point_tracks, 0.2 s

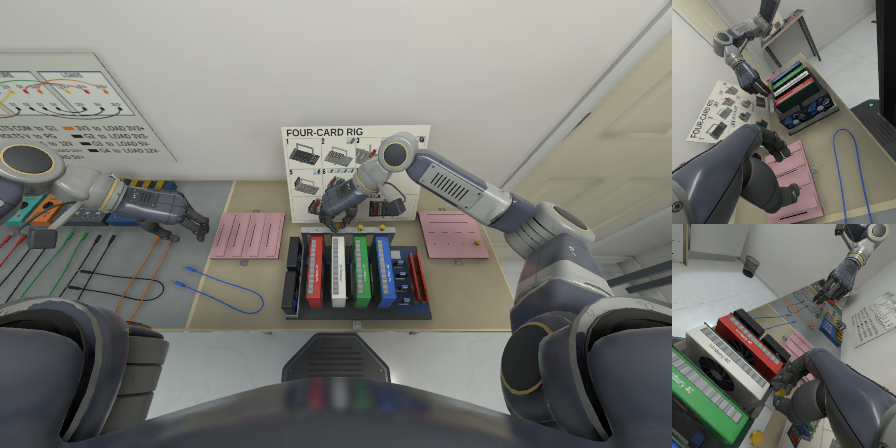R 7 3 577, -1 54 84, -99 14 -10, 5, tips 15 37 124, 24 56 126, 6 58 125, -10 42 56, -22 42 51. L -333 27 502, 0 54 84, -98 15 -10, 39, tips 15 -20 124, 23 -73 125, 7 -74 125, -10 -40 66, -21 -39 59. Base. Head 0 57. Camera 646, 0 -54 -84
0: (338.8, 193.9, 0.477)
1: (342.2, 223.6, 0.579)
2: (332.8, 224.9, 0.576)
3: (0.015, 0.037, 0.124)
4: (0.024, 0.056, 0.126)
5: (0.006, 0.058, 0.125)
6: (-0.010, 0.042, 0.056)
7: (-0.022, 0.042, 0.051)
10: (148.9, 202.0, 0.400)
11: (172.5, 237.1, 0.499)
12: (200.1, 233.0, 0.504)
13: (0.015, -0.020, 0.124)
14: (0.023, -0.073, 0.125)
15: (0.007, -0.074, 0.125)
16: (-0.010, -0.040, 0.066)
17: (-0.021, -0.039, 0.059)
base: (0.000, 0.000, 0.000)
head: (-0.001, 0.999)

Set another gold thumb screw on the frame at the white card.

0: (338.8, 195.2, 0.481)
1: (341.4, 224.7, 0.582)
2: (333.8, 225.7, 0.580)
3: (0.014, 0.048, 0.121)
4: (0.023, 0.050, 0.123)
5: (0.006, 0.052, 0.122)
7: (-0.022, 0.042, 0.050)
10: (148.9, 202.0, 0.400)
11: (172.6, 237.0, 0.499)
12: (200.0, 233.0, 0.504)
15: (0.007, -0.073, 0.125)
17: (-0.021, -0.039, 0.060)
head: (-0.003, 0.998)
